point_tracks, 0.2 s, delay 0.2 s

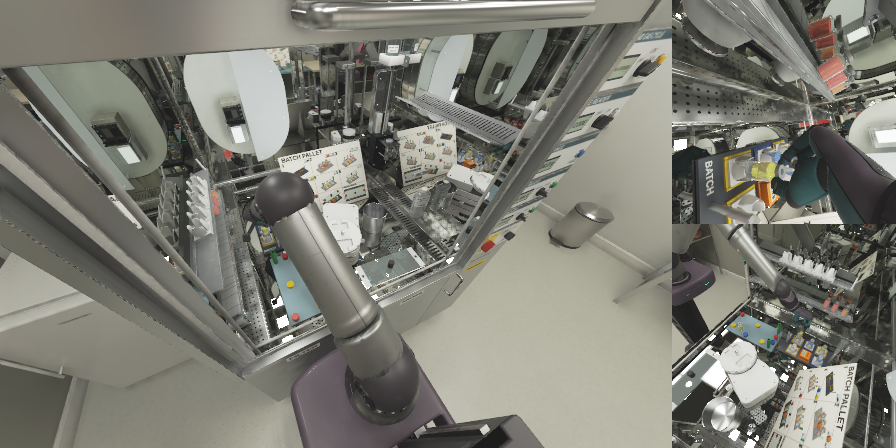R -303 1 925, 18 34 92, -91 -30 29, 8, tips 16 29 124, 16 60 126, 6 45 63, -10 43 56, -22 42 51. Base. Camera 784, 0 -70 -72
0: (245.7, 211.8, 0.815)
1: (264.4, 224.2, 0.921)
2: (258.9, 222.1, 0.929)
3: (0.016, 0.029, 0.124)
4: (0.016, 0.060, 0.126)
5: (0.006, 0.045, 0.063)
6: (-0.010, 0.043, 0.056)
7: (-0.022, 0.042, 0.051)
base: (0.000, 0.000, 0.000)

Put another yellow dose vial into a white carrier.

0: (245.5, 213.4, 0.822)
1: (263.4, 225.0, 0.929)
2: (259.5, 223.5, 0.935)
3: (0.017, 0.041, 0.121)
4: (0.018, 0.048, 0.122)
5: (0.006, 0.044, 0.063)
7: (-0.021, 0.042, 0.051)
